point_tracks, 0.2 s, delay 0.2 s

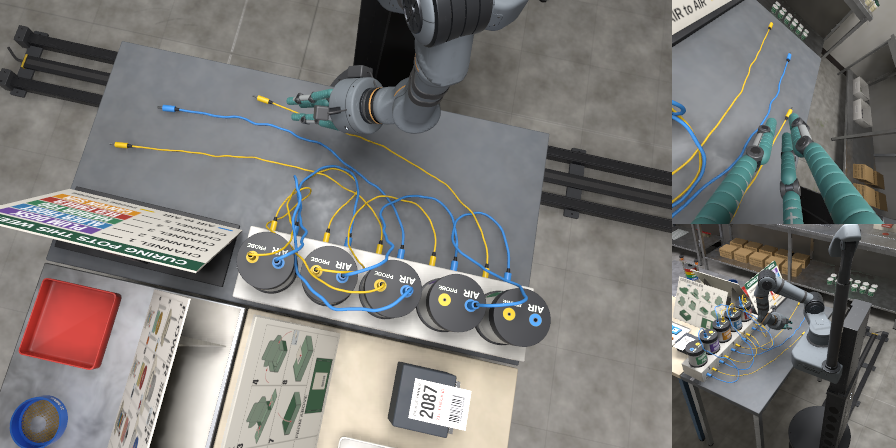R -78 -244 995, -71 -16 68, -54 -50 -68, 24. Base. Camera 1058, 3 -20 -98
0: (338.9, 105.6, 0.913)
1: (303.8, 113.2, 1.010)
2: (291.3, 99.3, 0.980)
base: (0.000, 0.000, 0.000)

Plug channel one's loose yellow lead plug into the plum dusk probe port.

0: (323.9, 98.9, 0.995)
1: (286.1, 101.2, 1.078)
2: (275.5, 89.5, 1.043)
